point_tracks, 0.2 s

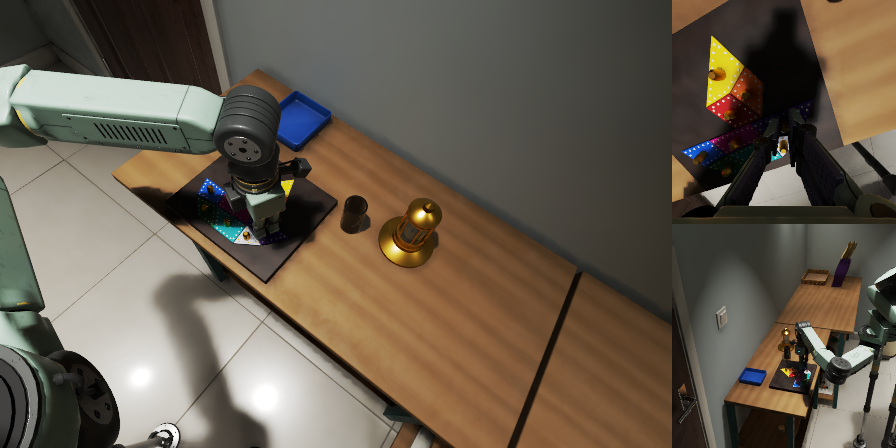R -130 0 619, -12 46 88, 50 79 -35, 10. Base. Camera 603, 10 -47 -88
0: (256.9, 185.6, 0.513)
1: (259.0, 216.1, 0.624)
2: (266.2, 229.5, 0.614)
base: (0.000, 0.000, 0.000)

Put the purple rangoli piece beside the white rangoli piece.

0: (257.2, 187.0, 0.517)
1: (259.7, 218.0, 0.627)
2: (265.9, 229.6, 0.618)
